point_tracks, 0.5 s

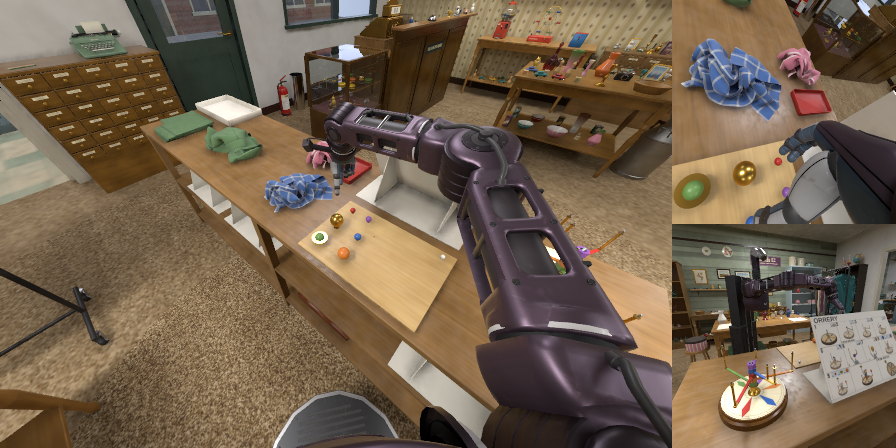R 5 -108 635, -1 85 53, 6 -53 85, 60, tips 13 3 104, 20 76 105, 5 75 105, -8 34 56, -18 33 50. Base. Head -10 47. Camera 588, 0 -68 -73
0: (337.7, 140.9, 0.571)
1: (336.2, 190.7, 0.601)
2: (337.6, 179.9, 0.669)
3: (0.013, 0.003, 0.104)
4: (0.020, 0.076, 0.105)
5: (0.005, 0.075, 0.105)
6: (-0.008, 0.034, 0.056)
7: (-0.018, 0.033, 0.050)
base: (0.000, 0.000, 0.000)
head: (-0.174, 0.820)

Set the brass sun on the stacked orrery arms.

0: (339.4, 149.7, 0.593)
1: (337.8, 197.3, 0.623)
2: (339.1, 186.2, 0.690)
4: (0.020, 0.075, 0.105)
7: (-0.018, 0.033, 0.051)
